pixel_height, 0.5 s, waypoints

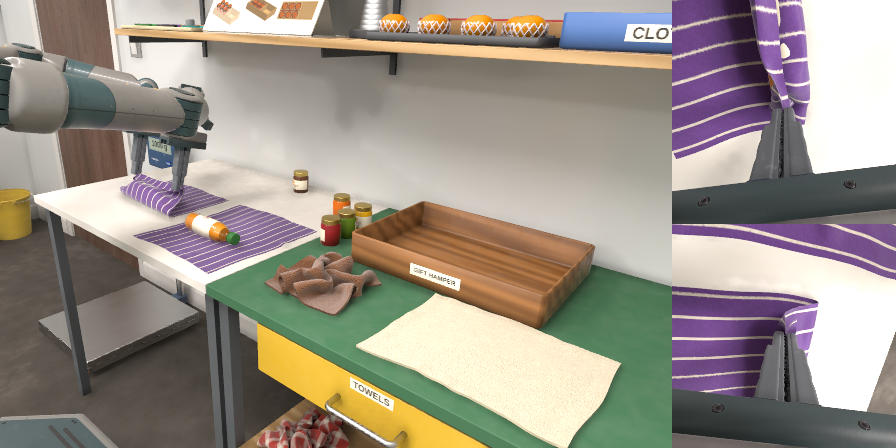R -457 456 1463, -16 97 -20, -63 -25 -73, 2. L -633 455 1616, -17 97 -20, -64 -26 -73, 1. Base. Camera 529, 1 36 93, 100 -3 0

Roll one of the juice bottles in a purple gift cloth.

R180189060500500500501 L139173062500500500501 B500500500
